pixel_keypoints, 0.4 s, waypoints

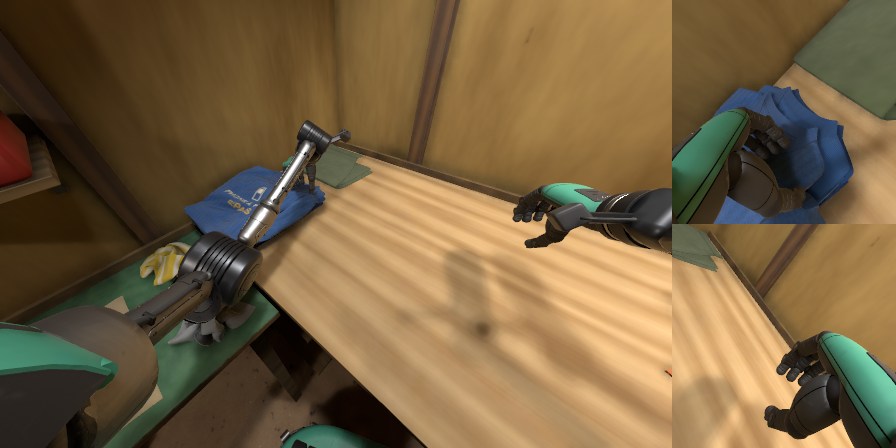R 352 9 413, 8 51 86, 11 -86 50, 38, tips 15 20 124, 21 73 125, 4 73 125, -13 74 122, -28 76 110. L -96 -121 709, 0 71 70, 58 57 -58, 48, tips 15 -16 124, 21 -78 125, 4 -79 125, -12 -79 122, -28 -81 110. Base. Head 17 34. Camera 1283, -4 -74 -67

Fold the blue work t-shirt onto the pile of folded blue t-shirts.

R746443498t500500500i500500500r500500500l500500500 L467396522476454524467441515t500500500i500500500m500499500r500500500l500500500 B500500500
